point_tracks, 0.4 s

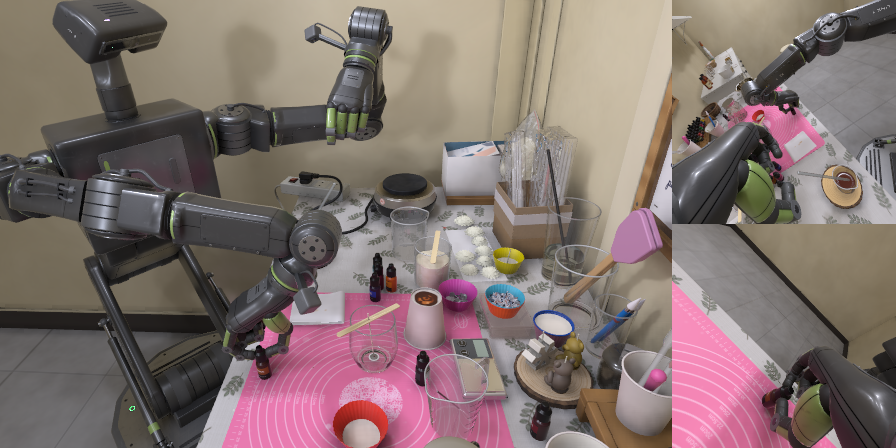R -116 207 695, 7 87 49, -99 11 -5, 5, tips 18 32 106, 18 60 108, 6 45 63, -10 43 56, -22 42 51. L -1 -157 859, -14 83 53, 20 -50 84, 20, tips 17 -22 107, 17 -72 108, 7 -44 74, -10 -41 66, -22 -39 59. Camera 550, -7 -87 -49
0: (247.4, 295.5, 0.636)
1: (268.2, 355.8, 0.695)
2: (252.1, 357.7, 0.694)
3: (0.018, 0.032, 0.106)
4: (0.018, 0.060, 0.108)
5: (0.006, 0.045, 0.063)
6: (-0.010, 0.043, 0.056)
7: (-0.022, 0.042, 0.051)
10: (343.4, 77.8, 0.794)
11: (336.4, 137.3, 0.875)
12: (332.1, 144.7, 0.842)
13: (0.017, -0.022, 0.107)
14: (0.017, -0.072, 0.108)
15: (0.007, -0.044, 0.074)
16: (-0.010, -0.041, 0.066)
17: (-0.022, -0.039, 0.059)

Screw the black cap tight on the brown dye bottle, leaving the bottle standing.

0: (247.4, 295.8, 0.636)
1: (270.2, 355.8, 0.695)
2: (250.0, 358.2, 0.694)
3: (0.018, 0.027, 0.107)
4: (0.018, 0.064, 0.108)
6: (-0.011, 0.042, 0.056)
10: (343.4, 77.9, 0.794)
11: (336.5, 137.4, 0.876)
12: (332.1, 144.8, 0.842)
13: (0.017, -0.022, 0.106)
17: (-0.021, -0.039, 0.059)
